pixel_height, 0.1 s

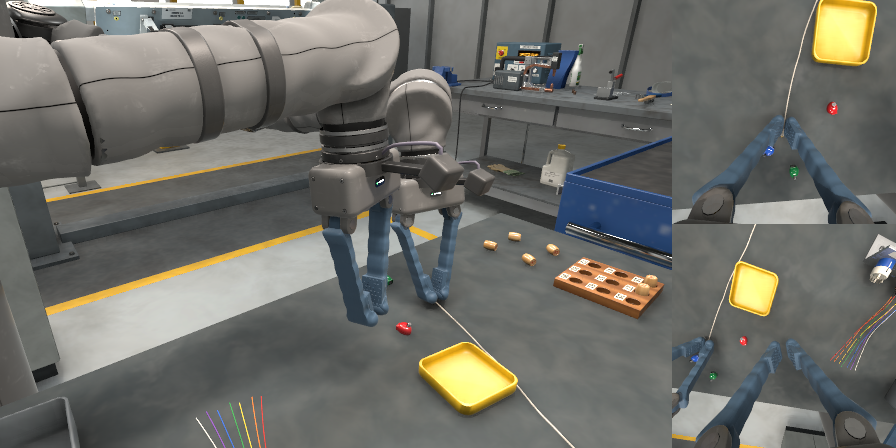R 32 273 412, 9 99 -6, -54 0 -84, 8. L 133 340 550, 11 97 -21, -91 1 -42, 2. Camera 359, 0 40 92, 100 0 0

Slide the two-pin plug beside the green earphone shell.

R366306085500500500501 L409289019499476500498
